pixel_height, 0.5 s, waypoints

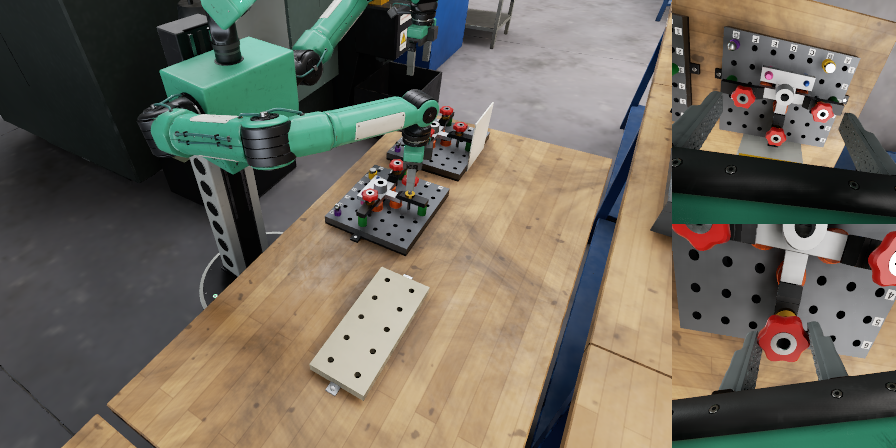R 173 694 923, -1 100 0, 20 0 98, 44. L 233 539 1307, -1 100 0, 51 1 86, 110. Base. Camera 824, -3 67 74, 100 4 0

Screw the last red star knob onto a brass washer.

R410182121500500499490 L417063285 B500500500
